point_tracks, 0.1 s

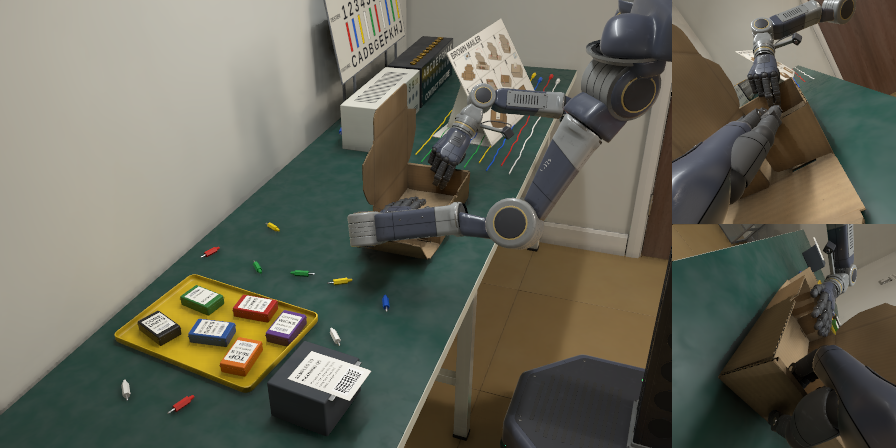R 270 -106 1814, -32 79 53, -41 39 -83, 6, tips 15 32 124, 22 53 123, 6 54 122, -11 44 55, -22 42 51. L 175 39 1628, 35 58 74, -28 81 -51, 28, tips 51 -105 74, 27 -143 97, 5 -153 102, -17 -145 97, -40 -123 84. Base. Camera 858, -5 -87 -50
0: (459.5, 142.3, 1.751)
1: (441.5, 180.0, 1.825)
2: (438.5, 183.5, 1.803)
3: (0.015, 0.032, 0.124)
4: (0.022, 0.053, 0.123)
5: (0.006, 0.054, 0.122)
6: (-0.011, 0.044, 0.055)
7: (-0.022, 0.042, 0.051)
10: (396.4, 208.9, 1.540)
11: (408.7, 248.6, 1.616)
12: (413.4, 231.3, 1.640)
13: (0.051, -0.105, 0.074)
14: (0.027, -0.143, 0.097)
15: (0.005, -0.153, 0.102)
16: (-0.017, -0.145, 0.097)
17: (-0.040, -0.123, 0.084)
base: (0.000, 0.000, 0.000)

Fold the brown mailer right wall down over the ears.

0: (459.6, 147.6, 1.758)
1: (443.1, 185.8, 1.831)
2: (439.9, 189.5, 1.808)
3: (0.015, 0.031, 0.124)
4: (0.022, 0.055, 0.123)
5: (0.006, 0.056, 0.122)
6: (-0.011, 0.044, 0.056)
7: (-0.021, 0.041, 0.052)
10: (396.6, 211.3, 1.545)
11: (409.9, 251.1, 1.619)
12: (414.5, 233.9, 1.644)
13: (0.053, -0.104, 0.075)
16: (-0.017, -0.145, 0.098)
17: (-0.040, -0.122, 0.086)
